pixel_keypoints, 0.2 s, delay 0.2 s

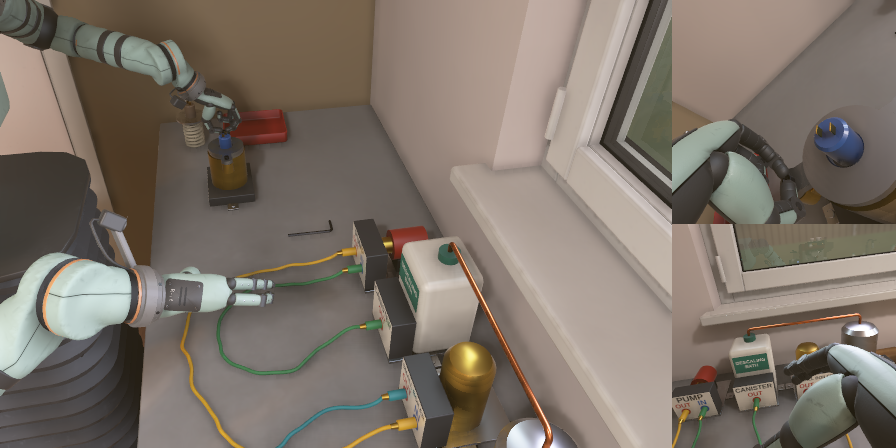R -132 73 709, 21 0 98, 97 15 -20, 81, tips 13 -10 103, 18 89 104, 3 90 105. L -252 -204 1262, -2 78 63, -91 25 -33, 0, tips 14 -31 90, 15 -49 92, 6 -38 53. Base. Camera 751, 1 -78 -63

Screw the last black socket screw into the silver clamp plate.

R352603500 L382290500384363505392365495t502488493i503514492m500500500 B500500500
